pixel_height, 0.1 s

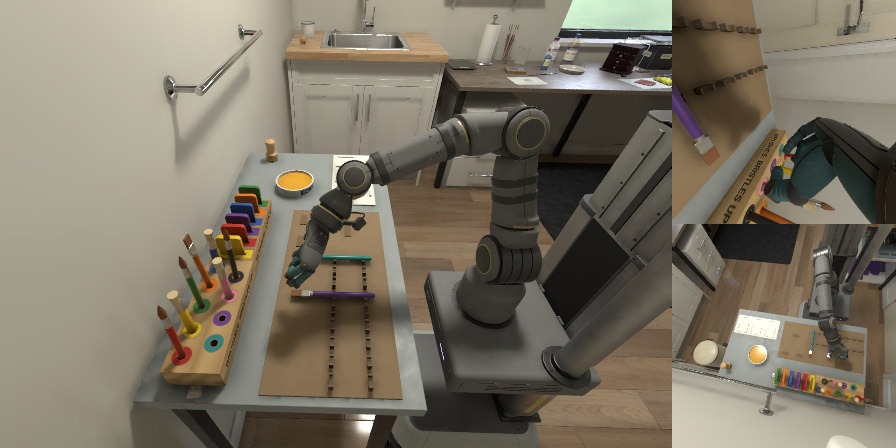R -83 470 389, -65 76 7, -9 1 -100, 12, tips 14 22 90, 14 57 92, 6 36 62. Base. Camera 577, 1 66 75, 100 -1 0

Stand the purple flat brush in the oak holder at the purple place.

R300273097498498477501t500500500i500500500m500500500
